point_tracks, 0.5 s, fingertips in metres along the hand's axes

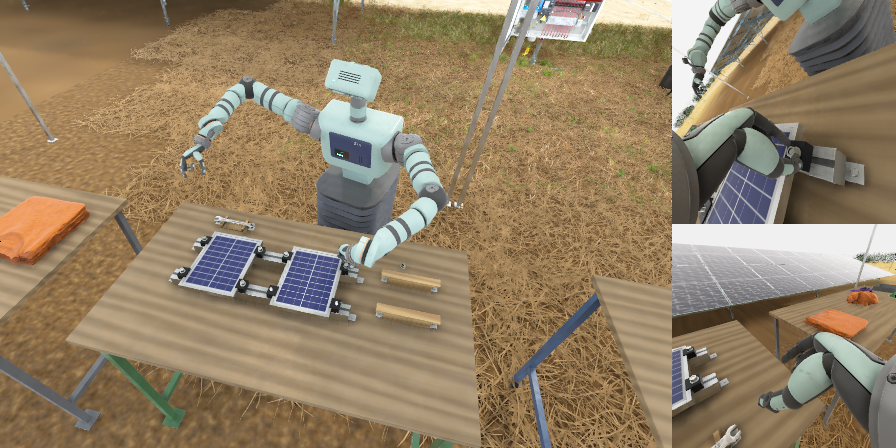R -546 -194 1290, 20 98 2, -95 20 -24, 35, tips 13 7 105, 13 71 105, 5 36 62. L 35 135 1137, -5 69 73, 57 62 -54, 12, tips 12 -22 105, 13 -57 106, 5 -36 62. Base. Camera 966, 3 -72 -70
0: (186.3, 141.7, 1.287)
1: (200.3, 171.3, 1.297)
2: (185.4, 173.7, 1.284)
3 thumb: (0.013, 0.007, 0.105)
4 index: (0.013, 0.071, 0.105)
5 middle: (0.005, 0.036, 0.062)
10: (348.1, 239.9, 1.049)
11: (348.2, 266.2, 1.128)
12: (342.6, 259.7, 1.145)
13 thumb: (0.012, -0.022, 0.105)
14 index: (0.013, -0.057, 0.106)
15 middle: (0.005, -0.036, 0.062)
base: (0.000, 0.000, 0.000)

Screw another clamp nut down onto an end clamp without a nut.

0: (186.1, 141.8, 1.288)
1: (200.2, 171.4, 1.297)
2: (185.2, 173.8, 1.284)
4 index: (0.013, 0.072, 0.105)
5 middle: (0.005, 0.037, 0.062)
10: (348.2, 239.8, 1.050)
11: (348.3, 265.8, 1.129)
12: (341.5, 260.1, 1.144)
